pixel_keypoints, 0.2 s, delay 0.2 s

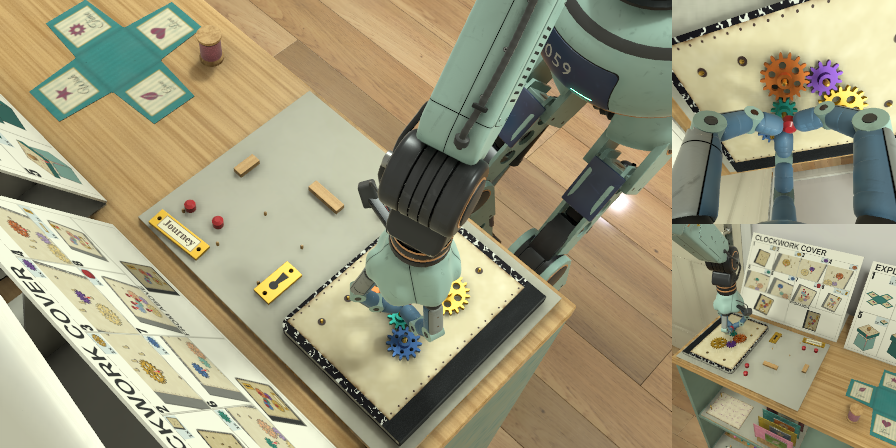R 74 94 953, -4 51 86, 100 2 3, 8, tips 0 -10 132, 16 9 132, -8 4 132. Camera 1713, 3 -51 -86

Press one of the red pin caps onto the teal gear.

R576559505555634505572635504t500504497i492495495m507499496
